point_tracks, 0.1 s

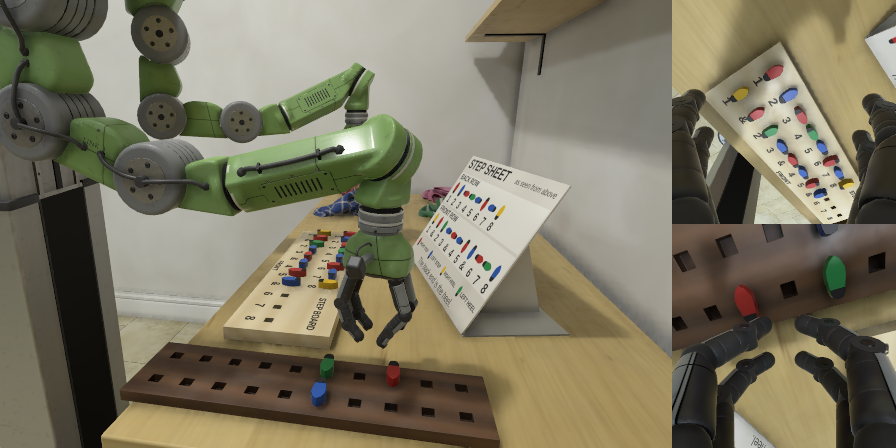R 56 151 603, -2 96 27, -91 -13 40, 18, tips 18 -17 147, 18 17 147, -18 17 147, -18 -17 147. L 51 -114 1125, -1 96 26, 74 19 -65, 126, tips 18 74 147, 18 -74 147, -18 -74 147, -18 74 147. Base. Camera 379, 1 -96 -27
0: (378.1, 249.1, 0.571)
1: (386.5, 331.2, 0.596)
2: (361.5, 325.0, 0.611)
3: (0.018, -0.017, 0.147)
4: (0.018, 0.017, 0.147)
5: (-0.018, 0.017, 0.147)
6: (-0.018, -0.017, 0.147)
10: (355.1, 134.7, 1.093)
11: (375.8, 183.8, 1.078)
12: (334.0, 177.2, 1.173)
13: (0.018, 0.074, 0.147)
14: (0.018, -0.074, 0.147)
15: (-0.018, -0.074, 0.147)
16: (-0.018, 0.074, 0.147)
base: (0.000, 0.000, 0.000)

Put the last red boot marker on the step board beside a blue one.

0: (392.7, 267.2, 0.547)
1: (401.8, 350.6, 0.575)
2: (374.2, 346.5, 0.583)
